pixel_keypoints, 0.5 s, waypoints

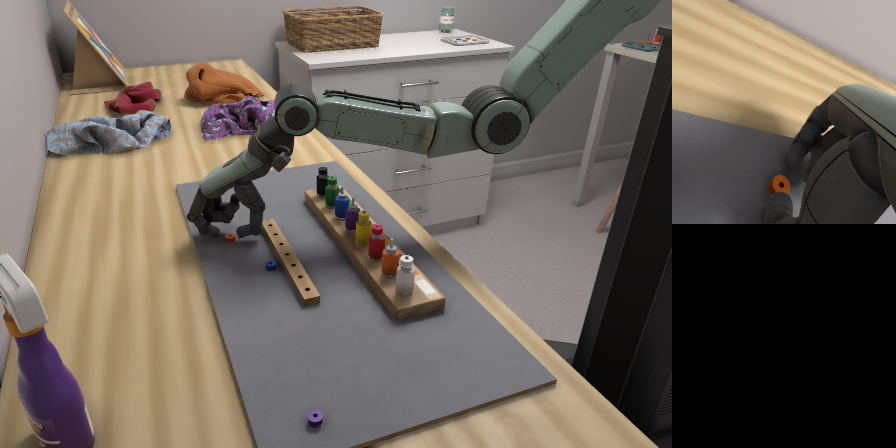R -193 23 987, -1 90 43, -100 -4 5, 15, tips 22 32 129, 23 81 131, 8 52 89, -13 49 79. Camera 512, 0 -88 -48

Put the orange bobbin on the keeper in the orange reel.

R389431504400524505388523504t500512500i501492500m500500500r500500500
